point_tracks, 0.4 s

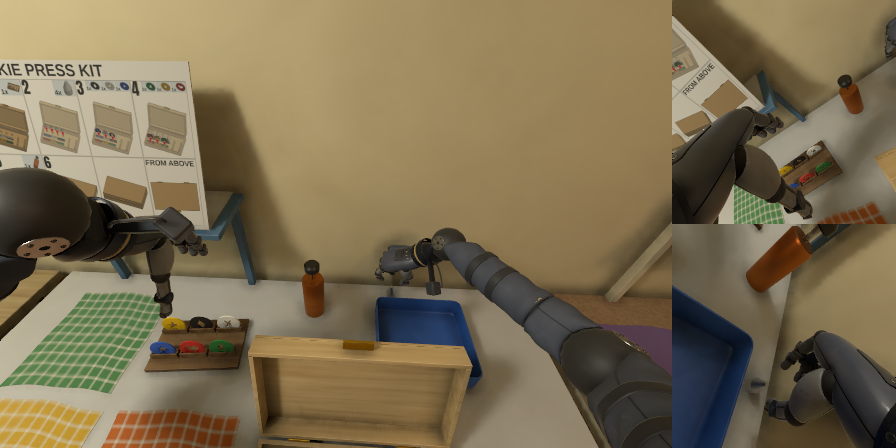R 156 155 803, 7 61 79, -96 -18 22, 26, tips 15 18 125, 15 76 126, 6 43 74, -10 40 66, -21 39 59. L -232 79 440, 0 79 62, -3 62 -79, 96, tips 15 12 123, 21 -106 124, 4 -106 125, -12 -107 122, -28 -104 102. Base. Head 1 38. Camera 688, 0 -79 -62
0: (395.3, 256.7, 0.708)
1: (399.5, 280.7, 0.798)
2: (382.8, 277.0, 0.809)
3: (0.015, 0.018, 0.125)
4: (0.015, 0.076, 0.126)
5: (0.006, 0.043, 0.074)
6: (-0.010, 0.040, 0.066)
7: (-0.021, 0.039, 0.059)
10: (152.1, 211.3, 0.366)
11: (164.3, 307.4, 0.395)
12: (198.1, 248.9, 0.486)
13: (0.015, 0.012, 0.123)
14: (0.021, -0.106, 0.124)
15: (0.004, -0.106, 0.125)
16: (-0.012, -0.107, 0.122)
17: (-0.028, -0.104, 0.102)
base: (0.000, 0.000, 0.000)
head: (0.026, 0.667)

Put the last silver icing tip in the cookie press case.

0: (395.0, 258.5, 0.711)
1: (399.2, 282.1, 0.801)
2: (382.6, 278.4, 0.811)
5: (0.007, 0.043, 0.074)
10: (151.7, 211.5, 0.365)
11: (164.1, 307.7, 0.394)
12: (198.0, 249.0, 0.485)
